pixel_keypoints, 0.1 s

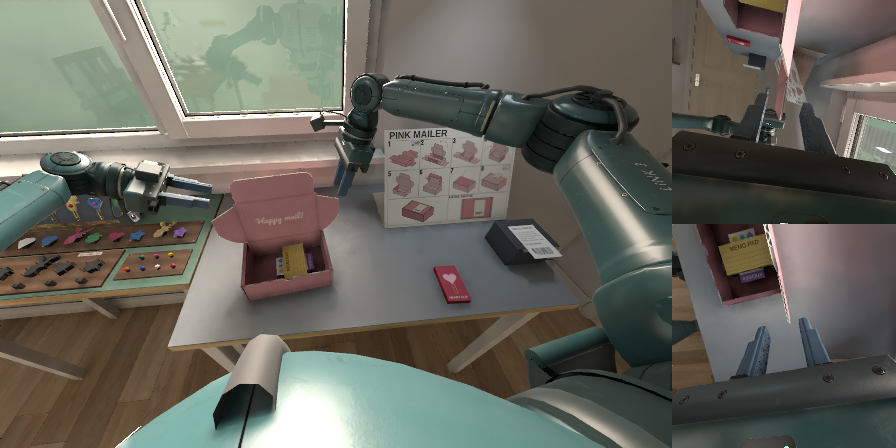R 11 -94 571, -26 70 66, -22 -71 67, 35. L -287 -62 514, 88 13 45, -23 -71 66, 40. Base. Head -15 45. Camera 559, 0 -71 -71

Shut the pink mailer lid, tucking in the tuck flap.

R517380518505458516500437515 L307437506 B500500500
